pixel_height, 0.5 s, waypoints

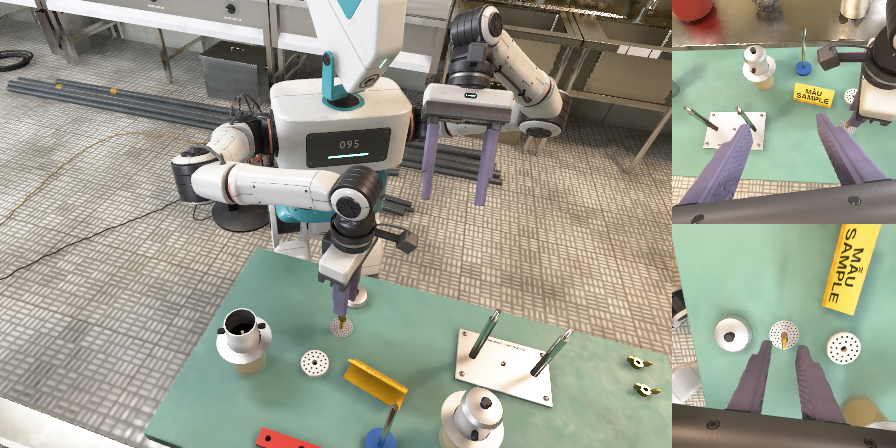R 46 610 429, 0 100 0, -47 0 -88, 28. L 208 401 492, -8 77 -64, -99 0 13, 74. Base. Camera 699, 3 69 72, 100 -5 0

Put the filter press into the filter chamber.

R342309061500478500500 L452194298 B500500500
